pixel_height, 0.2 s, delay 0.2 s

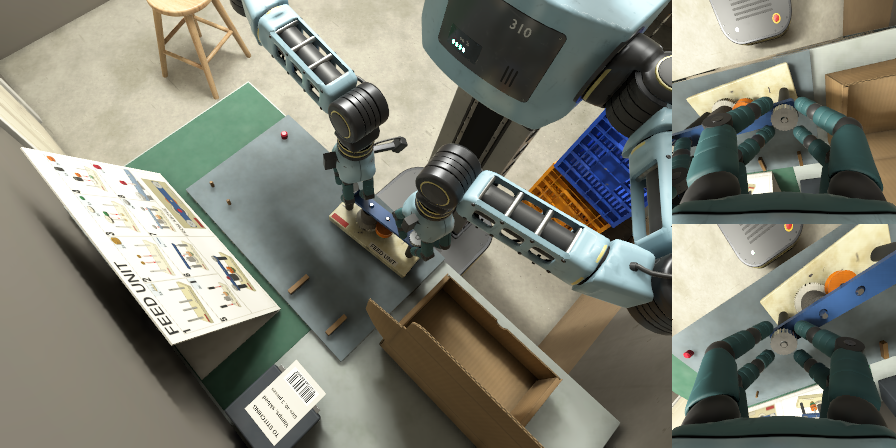R 37 724 392, 0 100 0, 25 0 -97, 21, tips 18 -19 131, 19 19 131, -19 19 131, -19 -19 131. L 157 724 288, 0 100 0, 50 0 -86, 21, tips 19 19 131, 19 -19 131, -19 -18 131, -19 19 131. Base. Camera 847, 1 92 40, 100 -1 0

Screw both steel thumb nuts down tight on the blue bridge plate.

R351185123500497500498t500502500i500497500m500498500r500502500 L417236123500497500498t500498500i500502500m500503500r500498500 B500500500
